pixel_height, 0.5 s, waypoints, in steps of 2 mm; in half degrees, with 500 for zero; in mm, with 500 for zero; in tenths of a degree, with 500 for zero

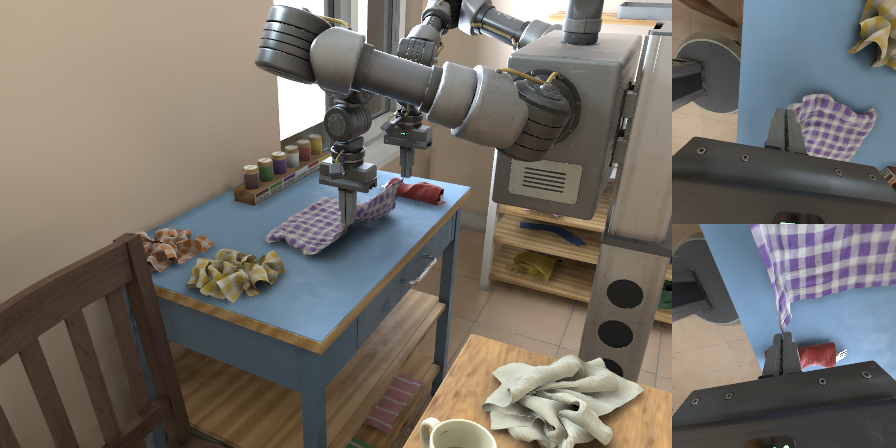R 174 515 1393, 0 100 0, -87 0 49, 2. L 21 514 1121, 0 100 0, -87 0 49, 2. Base. Camera 1385, 0 43 90, 100 1 0

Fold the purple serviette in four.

R385159447500500500498 L323201447500500500498
